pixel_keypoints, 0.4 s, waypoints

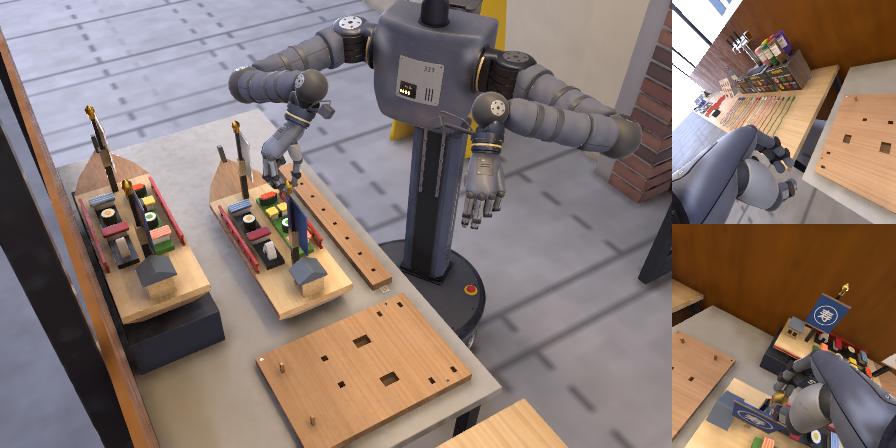R -109 -91 1425, 15 86 50, -87 35 -34, 14, tips 15 32 124, 24 60 125, 6 62 125, -10 43 56, -22 42 51. L 276 -12 1303, -2 79 61, 13 -60 79, 13, tips 15 -33 124, 24 -61 125, 6 -61 125, -10 -40 66, -21 -39 59. Base. Camera 1205, -1 -74 -67

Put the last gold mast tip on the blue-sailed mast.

R443373496457444495449448498t500517494i498494498m500491496r500500500l500500500 L641417500631482502632498498t500500500m500500500r500500500l500500500 B500500500
